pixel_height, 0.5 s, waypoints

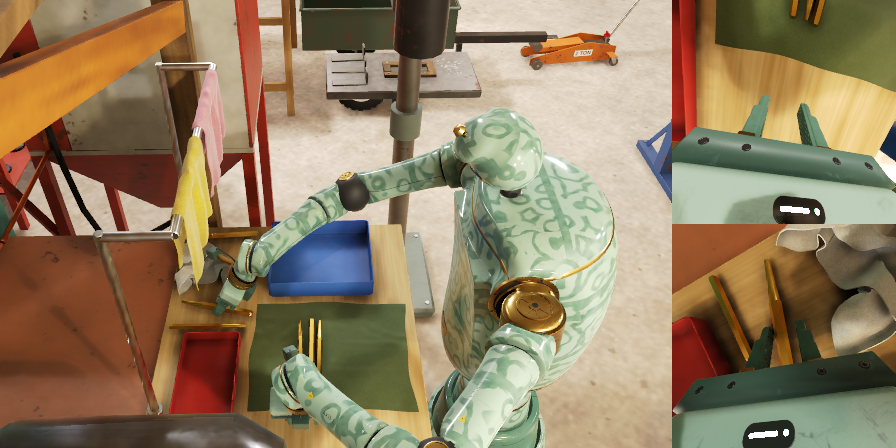R -280 1219 1076, -48 87 11, 21 0 98, 32. L -64 1156 724, 1 97 26, 100 -1 1, 40. Base. Camera 1235, 0 66 75, 100 0 0

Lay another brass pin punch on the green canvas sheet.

R219304017500501500483 L302417079 B500500500
